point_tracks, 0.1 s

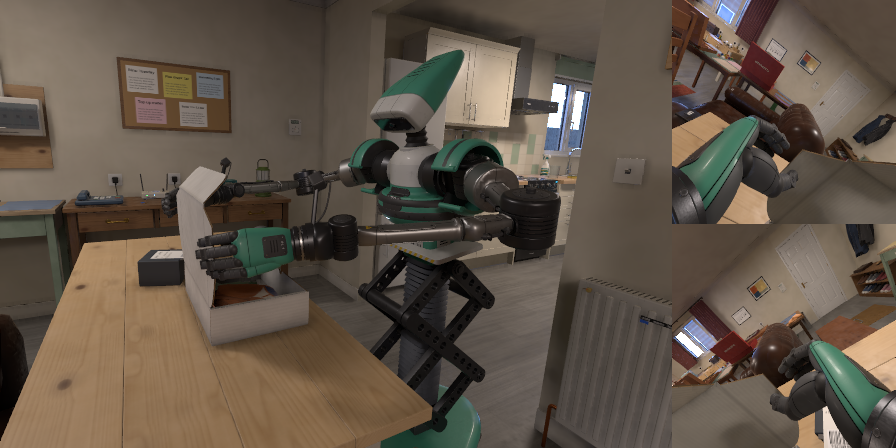R -444 -53 1037, -1 43 -90, -99 -13 -5, 33, tips 15 23 124, 21 71 125, 4 71 125, -13 72 121, -28 73 109. L -208 36 642, -86 11 51, 50 -7 86, 34, tips 15 -22 124, 21 -71 125, 4 -71 125, -12 -71 122, -28 -74 109. Base. Camera 1205, 3 -98 -21
0: (191.7, 189.0, 1.145)
1: (186.0, 205.4, 1.038)
2: (166.7, 202.8, 1.036)
3: (0.015, 0.023, 0.124)
4: (0.021, 0.071, 0.125)
5: (0.004, 0.071, 0.125)
6: (-0.013, 0.072, 0.121)
7: (-0.028, 0.073, 0.109)
10: (267.7, 237.9, 0.581)
11: (226.5, 242.3, 0.665)
12: (202.2, 245.8, 0.619)
13: (0.015, -0.022, 0.124)
14: (0.021, -0.071, 0.125)
15: (0.004, -0.071, 0.125)
16: (-0.012, -0.071, 0.122)
17: (-0.028, -0.074, 0.109)
base: (0.000, 0.000, 0.000)

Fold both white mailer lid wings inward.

0: (192.6, 189.5, 1.132)
1: (187.0, 206.1, 1.025)
2: (167.4, 203.5, 1.022)
6: (-0.013, 0.071, 0.121)
7: (-0.028, 0.074, 0.109)
10: (264.0, 235.5, 0.592)
11: (223.8, 239.9, 0.676)
12: (199.7, 243.1, 0.630)
17: (-0.028, -0.075, 0.109)
